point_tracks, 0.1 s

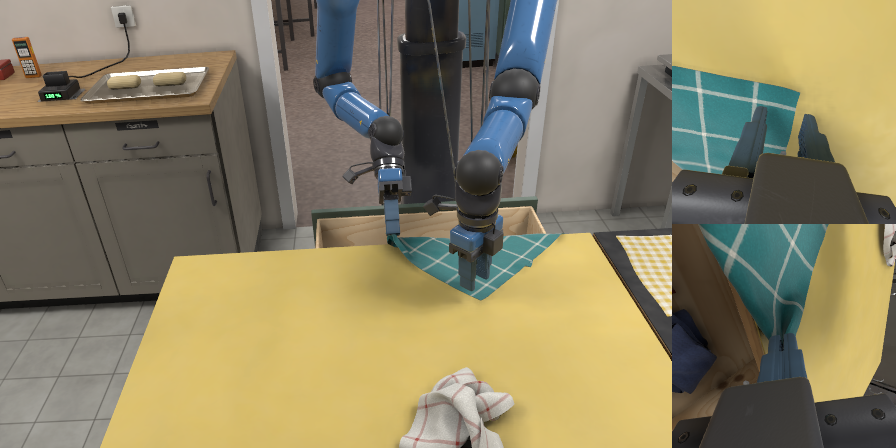R 121 12 1285, 4 96 -27, -5 -26 -96, 2. L 259 98 1124, 10 82 56, -73 44 -52, 34. Base. Camera 1547, -7 -84 -54
0: (388.1, 175.6, 1.317)
1: (391.7, 229.9, 1.296)
2: (392.1, 227.3, 1.274)
10: (475.9, 222.8, 1.057)
11: (464.9, 282.9, 1.110)
12: (482.5, 268.8, 1.138)
base: (0.000, 0.000, 0.000)

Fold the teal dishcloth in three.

0: (388.2, 175.3, 1.317)
1: (391.8, 229.7, 1.296)
2: (392.2, 227.0, 1.274)
10: (476.2, 222.9, 1.057)
11: (465.1, 283.1, 1.110)
12: (482.7, 269.0, 1.138)
